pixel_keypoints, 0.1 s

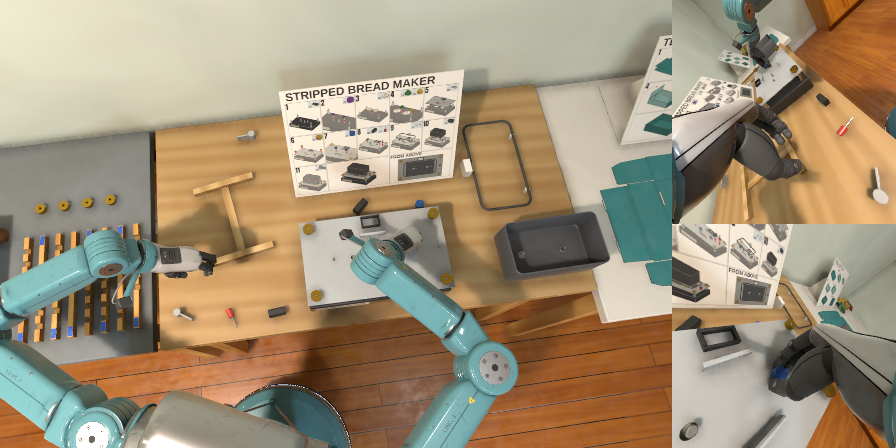R 146 59 1129, 0 30 95, 81 -56 18, 15, tips 14 29 124, 24 59 125, 5 59 124. L -312 105 1075, 0 32 95, -97 24 -8, 35, tips 15 -22 124, 24 -72 125, 6 -72 125. Base. Camera 1195, 0 -32 -95

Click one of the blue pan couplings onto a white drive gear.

R569515501555544500568529501t500500500i500503500m500502500 L342549500346574500373564500t501500500i501500500m500500500 B500500500
